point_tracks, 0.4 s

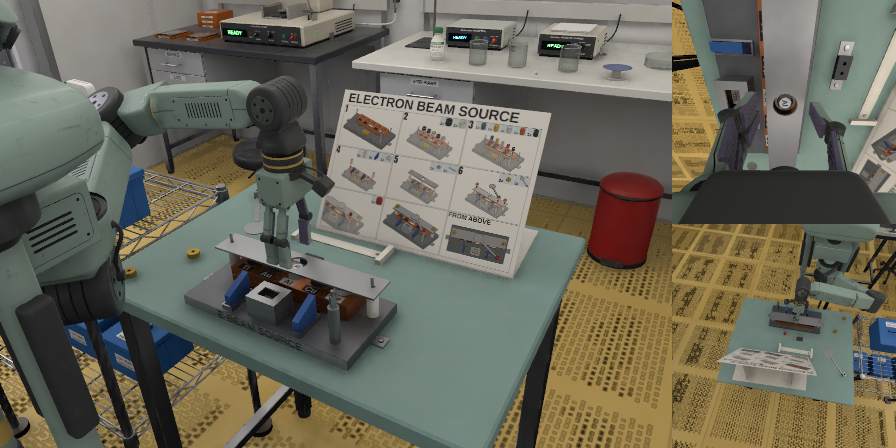R -73 37 944, 5 87 49, 51 -45 74, 65. Base. Camera 595, -5 -87 -49
0: (284.5, 180.1, 0.885)
1: (276.5, 257.2, 0.913)
2: (305.3, 233.2, 0.976)
base: (0.000, 0.000, 0.000)

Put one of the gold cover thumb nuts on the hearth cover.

0: (241.2, 160.2, 0.889)
1: (242.2, 234.6, 0.923)
2: (258.0, 217.7, 0.972)
